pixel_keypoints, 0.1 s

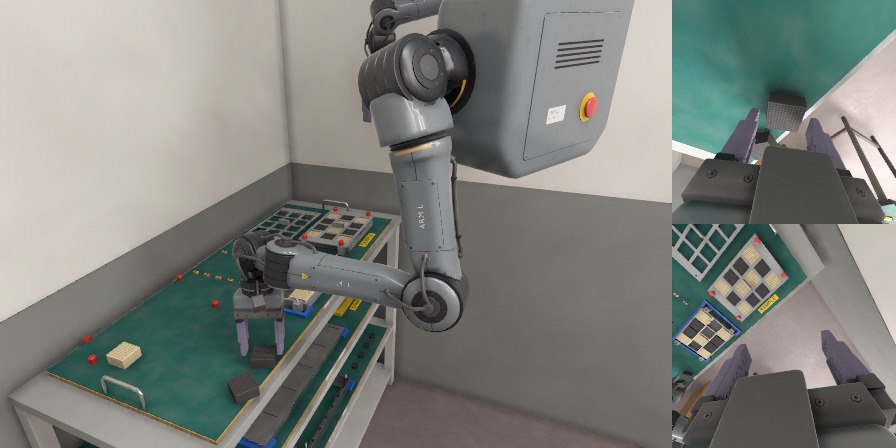R 135 -327 1333, 3 91 41, 81 -26 53, 94. L -152 255 915, 3 98 22, 100 -3 -1, 63. Base. Camera 656, -3 -91 -41

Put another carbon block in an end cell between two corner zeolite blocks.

R544275500 L422604501446684501406686501 B500500500
